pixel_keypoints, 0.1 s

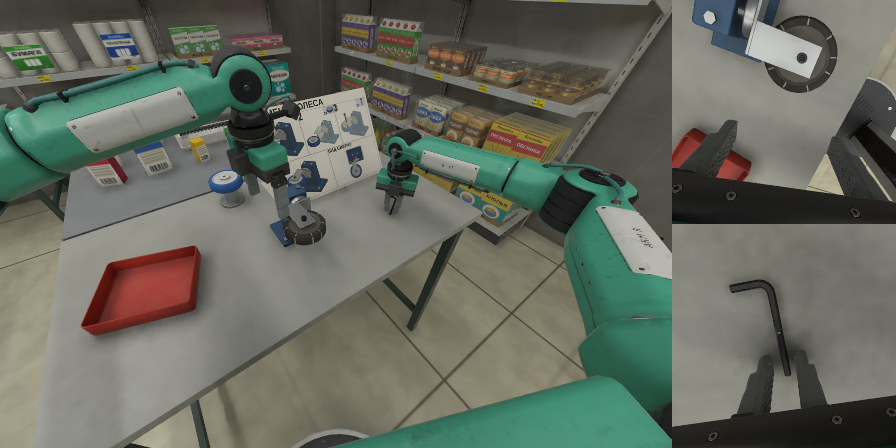R 175 -50 795, -1 73 68, 93 26 -26, 22. L -132 -47 489, -1 73 68, 70 49 -51, 90. Base. Camera 1375, 0 -73 -69

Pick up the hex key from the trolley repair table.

R561427503 L418374500 B500500500
